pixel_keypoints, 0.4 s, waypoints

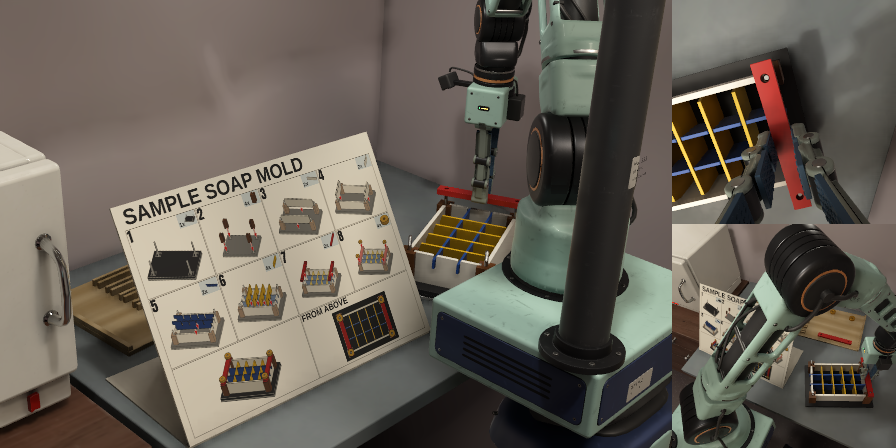R 241 -59 1730, -3 90 43, 38 -38 84, 17. Base. Camera 796, 3 -90 -43

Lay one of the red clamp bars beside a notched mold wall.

R650352503641459505646449501 B500500500
